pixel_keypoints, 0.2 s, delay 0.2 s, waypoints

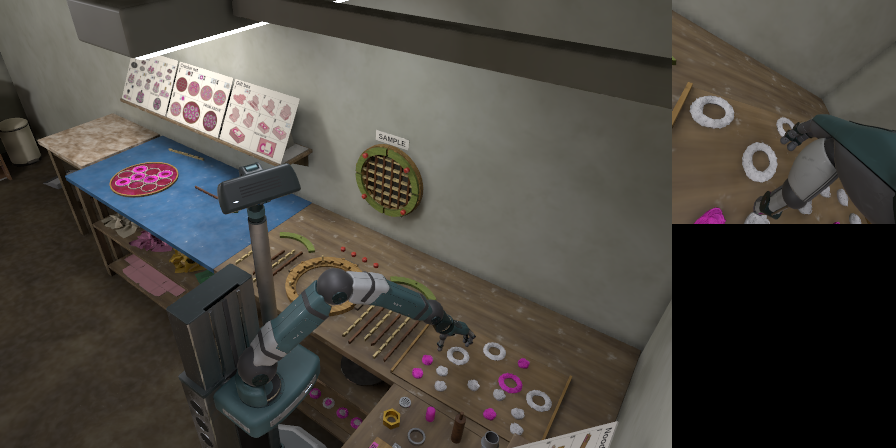R 397 409 1647, 0 81 59, 96 -16 21, 81, tips 15 -1 124, 24 95 125, 7 94 125. Base. Camera 1393, -1 -81 -59

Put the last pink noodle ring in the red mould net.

R651666469628705473660699469t500499500i500500500m500502500 B501500500
